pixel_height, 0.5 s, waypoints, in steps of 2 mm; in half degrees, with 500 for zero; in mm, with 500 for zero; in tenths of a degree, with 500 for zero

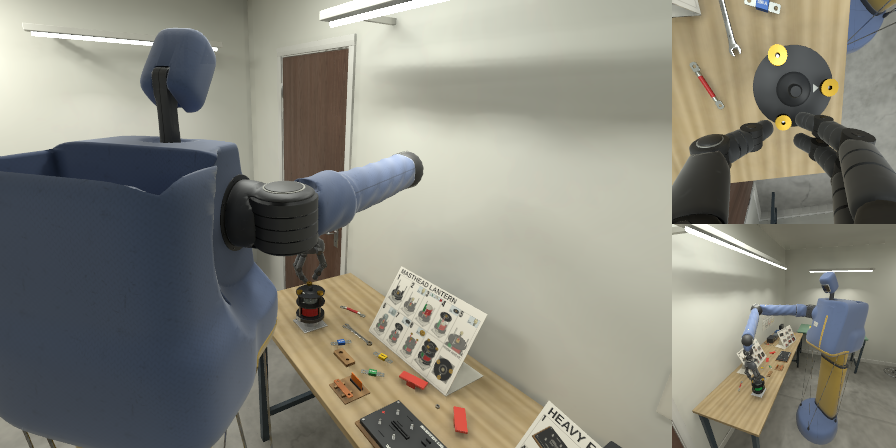R -89 732 1470, -5 100 -3, -91 -6 -40, 27, tips 0 -26 177, 15 24 178, -15 24 178. Base. Camera 1780, 1 32 95, 100 -3 0

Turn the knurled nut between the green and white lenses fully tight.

R309280513501499500487t500507500i500495500m500494500 B500500500
